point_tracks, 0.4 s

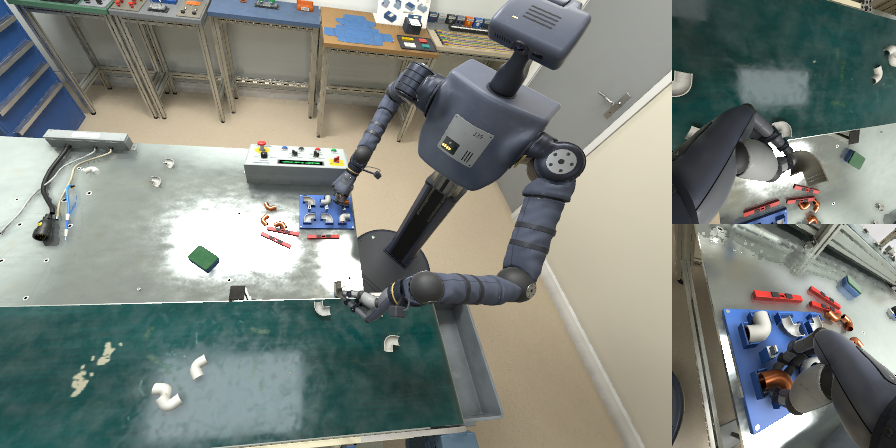R 29 -104 1251, -11 55 83, -64 59 -48, 18, tips 15 29 125, 24 61 126, 6 61 125, -10 41 60, -22 40 55. L 26 195 750, -83 -25 50, 7 -94 -35, 0, tips 16 -39 124, 17 -52 126, 6 -43 69, -10 -41 61, -21 -40 55. Base. Camera 1011, 13 -55 -83
0: (345.4, 181.7, 1.152)
1: (344.2, 197.4, 1.261)
2: (338.8, 202.1, 1.242)
3: (0.015, 0.029, 0.125)
4: (0.024, 0.061, 0.126)
5: (0.006, 0.061, 0.125)
6: (-0.010, 0.041, 0.060)
7: (-0.022, 0.040, 0.055)
10: (385.9, 314.4, 0.690)
11: (345.0, 292.7, 0.747)
12: (344.4, 299.0, 0.754)
13: (0.016, -0.039, 0.124)
14: (0.017, -0.052, 0.126)
15: (0.006, -0.043, 0.069)
16: (-0.010, -0.041, 0.061)
17: (-0.021, -0.040, 0.055)
base: (0.000, 0.000, 0.000)

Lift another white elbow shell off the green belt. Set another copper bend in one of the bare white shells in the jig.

0: (342.4, 178.7, 1.119)
1: (344.7, 195.0, 1.228)
2: (336.8, 201.6, 1.204)
3: (0.015, 0.021, 0.124)
4: (0.024, 0.071, 0.126)
5: (0.006, 0.071, 0.125)
6: (-0.010, 0.041, 0.062)
7: (-0.021, 0.040, 0.056)
10: (358.7, 311.5, 0.748)
11: (326.5, 279.8, 0.774)
12: (323.4, 284.6, 0.783)
13: (0.017, -0.044, 0.123)
14: (0.018, -0.046, 0.124)
16: (-0.010, -0.041, 0.062)
